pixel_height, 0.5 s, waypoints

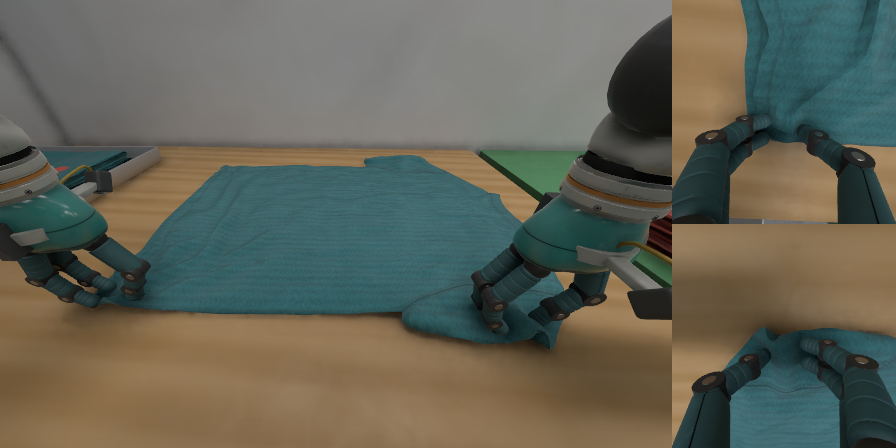R 209 240 162, 0 100 0, -100 0 3, 32, tips 0 -23 145, 12 26 146, -12 26 146. L -280 242 199, 0 100 7, 100 0 -3, 28, tips 0 23 146, 12 -21 147, -12 -24 146. Base. Head -14 35. Camera 260, 0 57 82, 100 0 0

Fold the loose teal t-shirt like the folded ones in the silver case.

R519316017500500499485t500509500i500493501m500495500 L115291015500500500483t500491500i500509500m500508500
